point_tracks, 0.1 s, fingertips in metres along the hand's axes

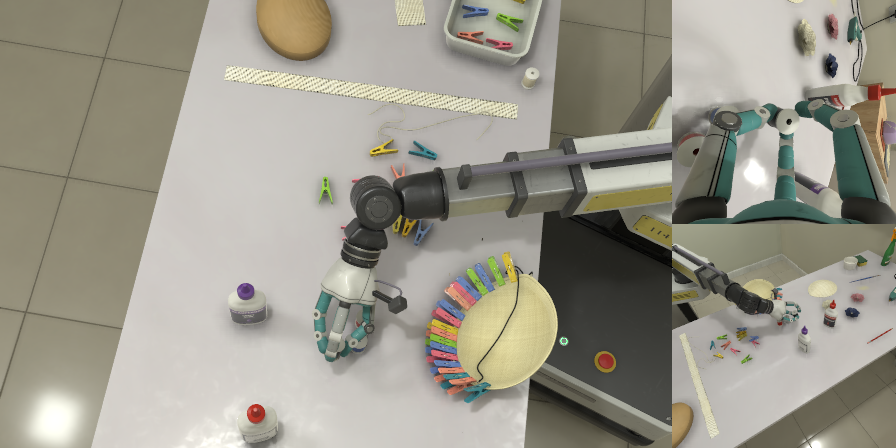R -4 196 1471, -26 93 27, -90 -12 -42, 19, tips 0 -17 147, 20 11 147, -9 9 148. Camera 2202, 4 -39 -92
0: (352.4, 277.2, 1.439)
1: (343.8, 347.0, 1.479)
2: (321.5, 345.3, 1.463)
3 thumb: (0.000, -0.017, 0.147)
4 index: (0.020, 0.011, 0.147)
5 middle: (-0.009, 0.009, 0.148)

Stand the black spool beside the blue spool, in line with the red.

0: (363.7, 293.1, 1.434)
1: (356.3, 361.7, 1.476)
2: (342.6, 362.3, 1.465)
3 thumb: (0.000, -0.011, 0.144)
4 index: (0.019, 0.011, 0.147)
5 middle: (-0.005, 0.002, 0.145)
